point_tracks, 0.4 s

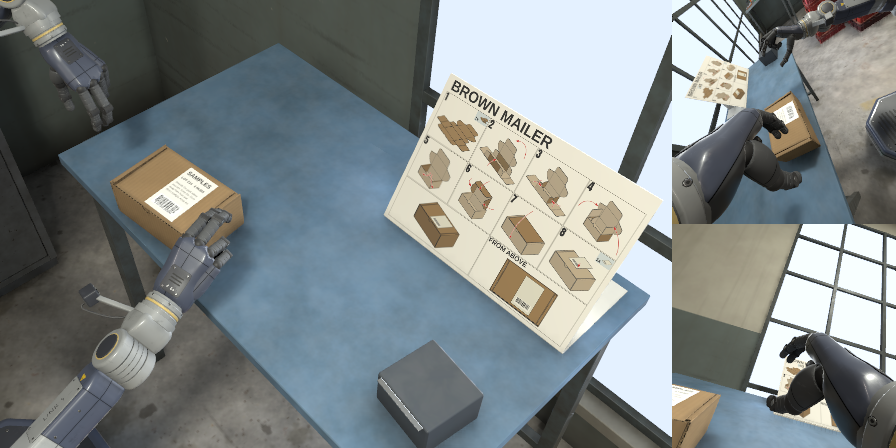R -195 18 1180, 38 -40 84, 39 -75 -53, 62, tips 15 8 124, 24 85 125, 6 85 125, -10 40 66, -21 39 60. L -448 -197 1323, -2 65 76, -81 -45 37, 63, tips 15 -8 124, 24 -86 126, 6 -86 126, -10 -40 66, -21 -39 60. Base. Camera 1864, 0 -67 -75
0: (169.9, 268.5, 1.079)
1: (204.9, 253.4, 1.202)
2: (220.4, 215.0, 1.158)
3: (0.015, 0.008, 0.124)
4: (0.024, 0.085, 0.125)
5: (0.006, 0.085, 0.125)
6: (-0.010, 0.040, 0.066)
7: (-0.021, 0.039, 0.060)
10: (66.9, 57.0, 1.232)
11: (67.8, 103.3, 1.338)
12: (100.1, 121.8, 1.308)
13: (0.015, -0.008, 0.124)
14: (0.024, -0.086, 0.126)
15: (0.006, -0.086, 0.126)
16: (-0.010, -0.040, 0.066)
17: (-0.021, -0.039, 0.060)
base: (0.000, 0.000, 0.000)

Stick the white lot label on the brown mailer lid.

0: (169.9, 268.4, 1.080)
1: (204.8, 253.3, 1.202)
2: (220.3, 215.0, 1.158)
3: (0.015, 0.008, 0.125)
7: (-0.021, 0.039, 0.059)
10: (55.2, 47.8, 1.238)
11: (56.7, 94.6, 1.344)
12: (88.4, 112.9, 1.313)
14: (0.023, -0.086, 0.126)
16: (-0.010, -0.041, 0.065)
17: (-0.021, -0.039, 0.059)
